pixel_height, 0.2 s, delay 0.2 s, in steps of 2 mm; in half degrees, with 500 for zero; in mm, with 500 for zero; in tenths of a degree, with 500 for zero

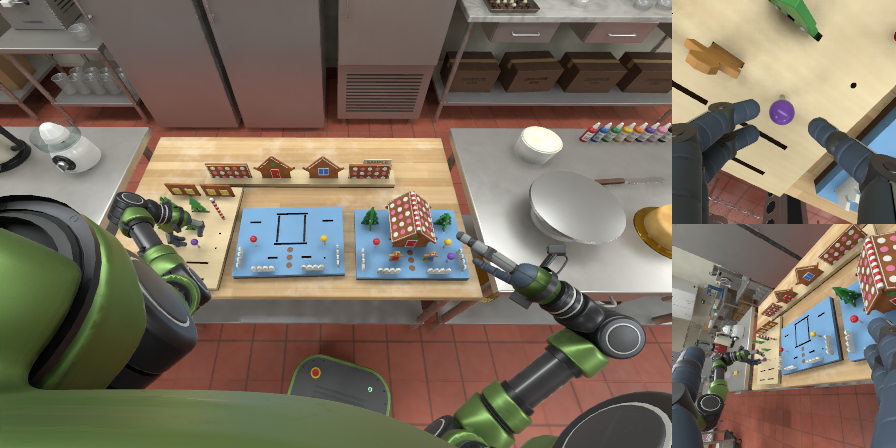R 285 526 253, -57 36 74, 60 80 7, 126, tips 0 -75 146, 12 74 147, -12 74 147. L -497 855 456, 0 100 1, 88 0 47, 39, tips 0 29 145, 12 -27 146, -12 -27 146. Base. Camera 1795, 0 86 51, 100 0 0

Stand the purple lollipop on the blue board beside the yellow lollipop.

Rt500500500 L192239462499500501499t500500500i500500500m500500500
